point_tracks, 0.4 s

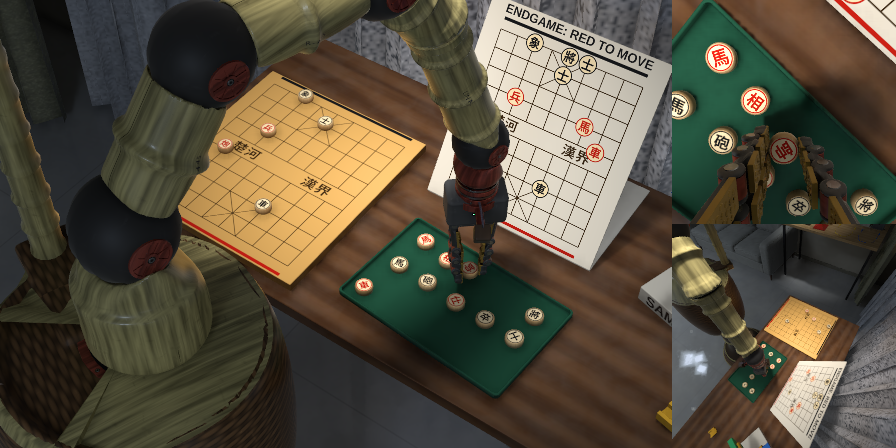R 216 65 1805, 3 66 75, 100 -8 2, 27. Base. Camera 1449, -3 -66 -75
0: (473.2, 213.2, 1.715)
1: (454.3, 264.2, 1.804)
2: (483.6, 261.9, 1.805)
base: (0.000, 0.000, 0.000)

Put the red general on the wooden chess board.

0: (473.4, 211.1, 1.713)
1: (462.7, 261.8, 1.802)
2: (475.1, 260.8, 1.803)
